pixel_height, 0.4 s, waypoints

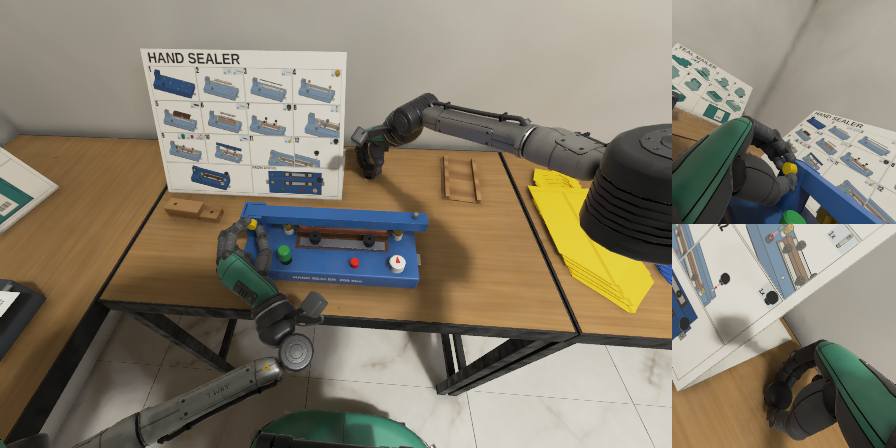R 77 467 541, 0 100 0, -43 0 90, 31, tips 15 22 124, 23 69 125, 6 68 126, -10 40 66, -22 39 59. L -154 402 305, -3 11 99, 87 50 -3, 10, tips 15 -35 124, 24 -60 125, 6 -60 125, -10 -43 56, -22 -41 51. Base. Head 4 43. Camera 495, -1 79 62, 100 1 0

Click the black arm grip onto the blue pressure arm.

R369165033500500500484t501509498i500497500m500496498r500500499l501500499 L251229093500500500515t500509500i500492500m500492500r500501502l500501502
